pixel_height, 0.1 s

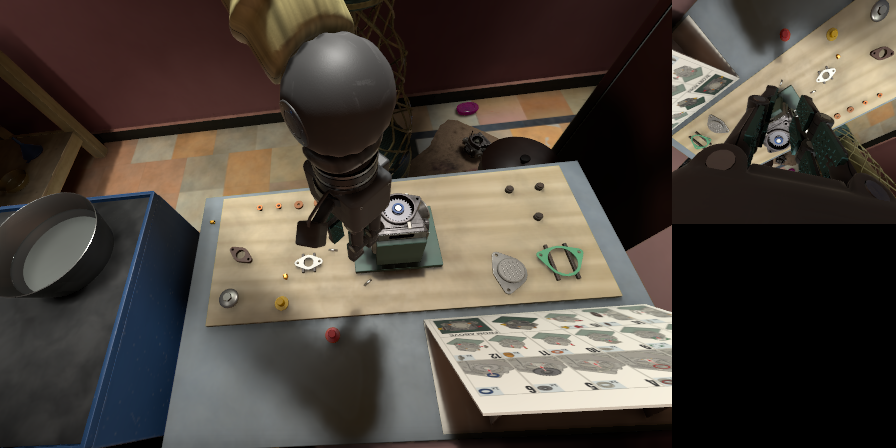R -18 396 198, 0 100 0, -68 0 74, 27. Camera 670, -9 87 48, 99 10 0

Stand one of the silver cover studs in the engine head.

R352236265
